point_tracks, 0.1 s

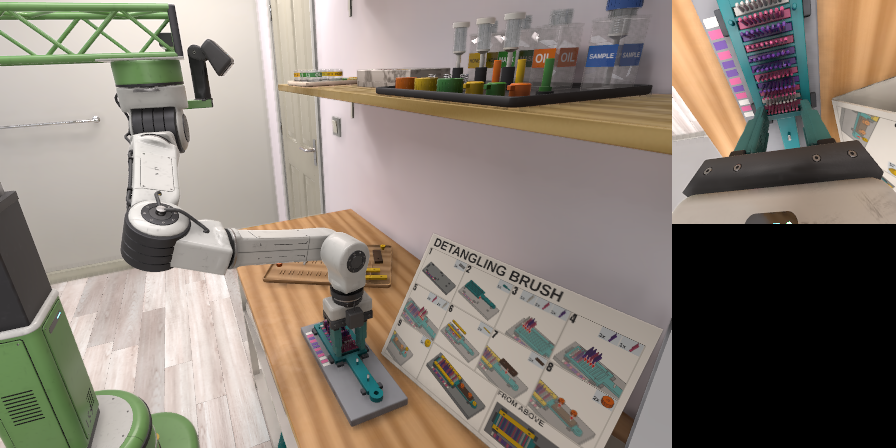R 28 268 842, 4 92 38, 92 -18 34, 46. Base. Camera 620, -4 -92 -38
0: (346.3, 298.3, 0.796)
1: (333.9, 348.5, 0.831)
2: (361.3, 339.9, 0.853)
base: (0.000, 0.000, 0.000)

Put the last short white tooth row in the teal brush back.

0: (346.3, 296.8, 0.795)
1: (332.5, 347.7, 0.828)
2: (362.8, 338.2, 0.853)
